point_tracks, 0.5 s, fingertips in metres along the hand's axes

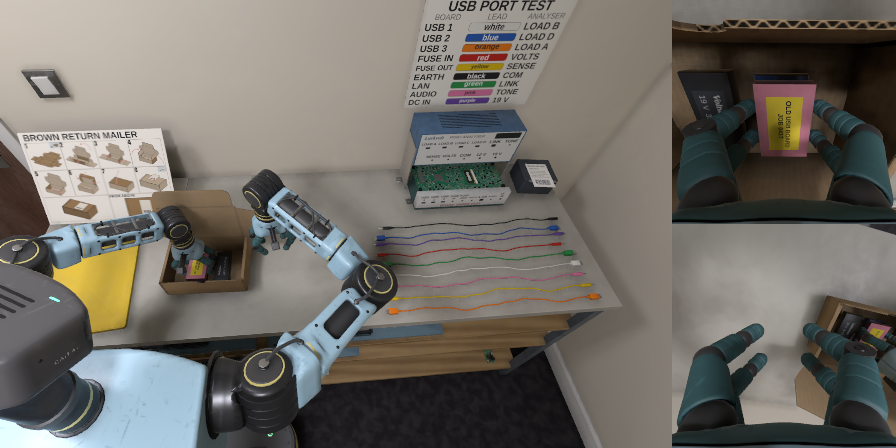R -164 50 957, -4 56 83, -96 22 -19, 39, tips 19 -28 131, 19 27 131, -19 27 131, -19 -27 131. L -421 128 1098, -3 60 80, -100 3 -6, 54, tips 19 35 131, 19 -35 131, -19 -35 131, -19 35 131. Base. Camera 1849, 3 -60 -80
0: (267.9, 215.7, 0.858)
1: (284.0, 239.4, 0.963)
2: (262.1, 244.5, 0.951)
3 thumb: (0.019, -0.028, 0.131)
4 index: (0.019, 0.027, 0.131)
5 middle: (-0.019, 0.027, 0.131)
6 ring: (-0.019, -0.027, 0.131)
10: (184.7, 243.3, 1.002)
11: (184.3, 265.6, 1.096)
12: (209.2, 264.6, 1.100)
13 thumb: (0.019, 0.035, 0.131)
14 index: (0.019, -0.035, 0.131)
15 middle: (-0.019, -0.035, 0.131)
16 ring: (-0.019, 0.035, 0.131)
base: (0.000, 0.000, 0.000)

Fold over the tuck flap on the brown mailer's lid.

0: (219.4, 170.1, 0.794)
1: (229.7, 187.8, 0.914)
2: (219.2, 207.0, 0.886)
4 index: (0.019, 0.028, 0.131)
5 middle: (-0.019, 0.028, 0.131)
6 ring: (-0.019, -0.028, 0.131)
10: (168.3, 227.9, 0.938)
11: (169.5, 253.2, 1.033)
12: (199.2, 251.5, 1.035)
13 thumb: (0.019, 0.040, 0.131)
14 index: (0.019, -0.040, 0.131)
15 middle: (-0.019, -0.040, 0.131)
16 ring: (-0.019, 0.041, 0.131)
